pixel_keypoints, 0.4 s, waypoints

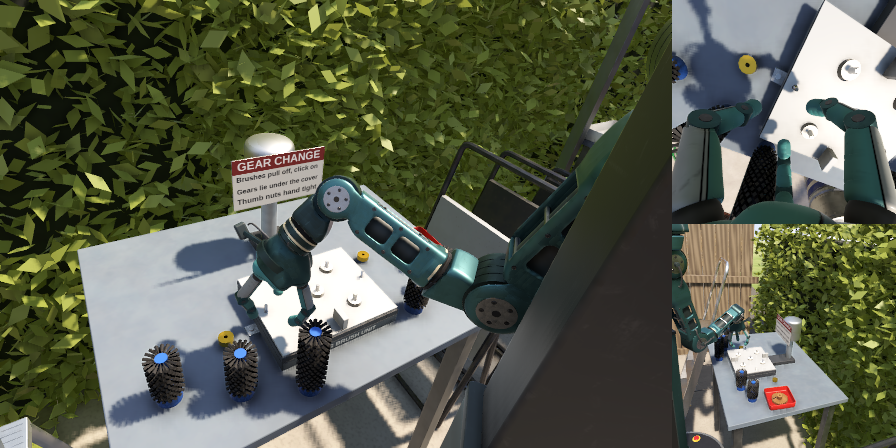R -107 144 711, -22 75 63, 87 -14 48, 61, tips 0 -39 152, 33 19 153, -34 20 152. Base. Camera 624, 10 -82 -57

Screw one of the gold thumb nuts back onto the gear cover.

R388569519370663497412626519t500500500i500500500m500500500 B500500500
